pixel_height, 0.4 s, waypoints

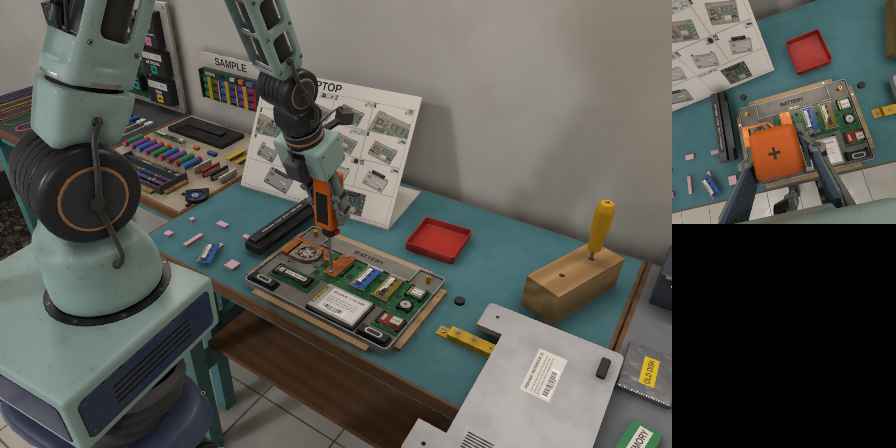R -19 540 839, 20 94 29, 81 1 -59, 41. Base. Camera 709, -1 56 83, 100 2 0

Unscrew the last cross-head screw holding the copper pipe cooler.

R337197195498501500491 B500500500
